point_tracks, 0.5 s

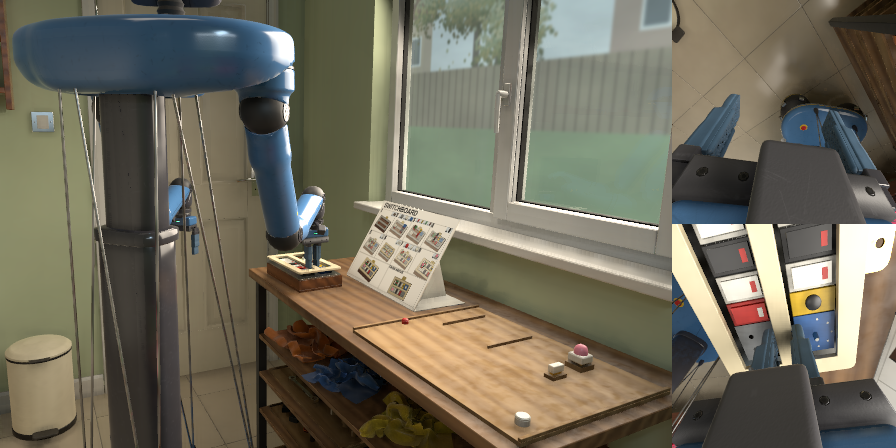R -79 132 1847, -2 98 18, 86 -8 51, 19. L -554 92 1998, -2 98 18, 94 8 -33, 94. Base. Camera 548, 2 -98 -18
0: (311.8, 227.3, 1.825)
1: (306.3, 263.3, 1.837)
2: (316.5, 262.0, 1.856)
10: (180.8, 215.7, 1.976)
11: (195.3, 250.0, 1.979)
12: (168.6, 246.9, 2.017)
base: (0.000, 0.000, 0.000)

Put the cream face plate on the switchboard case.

0: (312.4, 228.6, 1.825)
1: (307.5, 264.3, 1.840)
2: (316.1, 263.2, 1.856)
10: (180.7, 215.7, 1.975)
11: (195.2, 250.0, 1.979)
12: (168.5, 246.9, 2.017)
